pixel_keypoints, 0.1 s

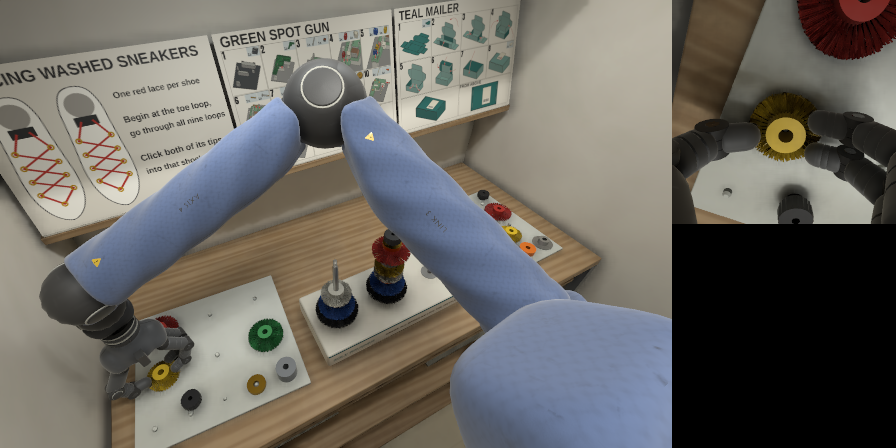R -378 325 719, 3 73 69, 69 -51 52, 38, tips 0 -31 158, 15 29 160, -15 29 160. Base. Camera 1542, -2 -73 -68

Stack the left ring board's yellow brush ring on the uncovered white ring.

R302683501312739498339705503t500501500i500500500m500500500 B500500500
